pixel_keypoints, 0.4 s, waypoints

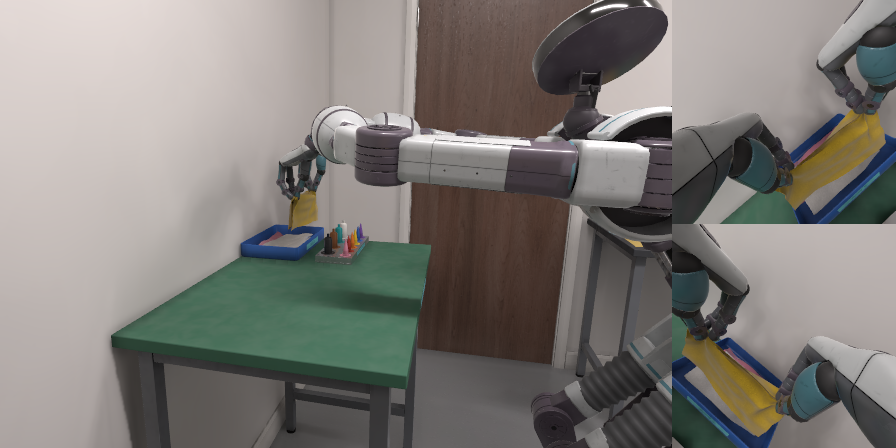R -92 -136 1597, -8 97 22, -99 -9 5, 0, tips 19 45 154, 27 57 153, 6 61 155. L -134 -99 1425, -8 97 24, 91 17 -38, 0, tips 22 -50 154, 32 -66 156, 6 -63 154. Base. Camera 413, 0 -98 -21

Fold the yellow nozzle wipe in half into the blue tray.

R483391496484441495479442495t505529489i502487495m501493496 L468396495470453493463452496t502473489i497520492m501506497 B500500500
